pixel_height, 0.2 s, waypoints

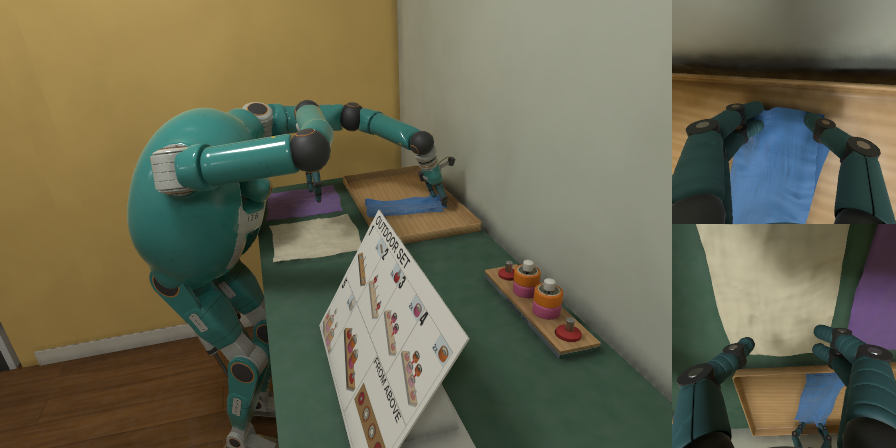R -104 521 1313, 0 100 0, -18 0 98, 65, tips 0 -42 145, 12 40 146, -12 40 146. L 293 637 1464, 30 91 30, 23 23 -95, 45, tips 0 31 146, 12 -31 146, -12 -31 147. Base. Camera 667, -4 43 90, 100 9 0

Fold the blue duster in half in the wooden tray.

R315191146500500500501t500500500i500500500m500500500 L439197030500500500501t500500500i500500500m500501500 B500500500
